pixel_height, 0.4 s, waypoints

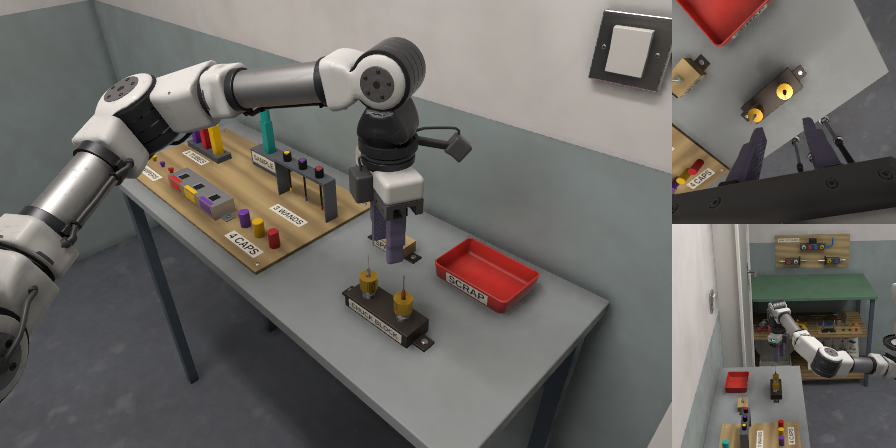R 46 400 529, -1 100 -1, 28 -1 -96, 44. Base. Camera 566, -3 57 82, 100 5 0

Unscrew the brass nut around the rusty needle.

R402284091501531499500 B500500500
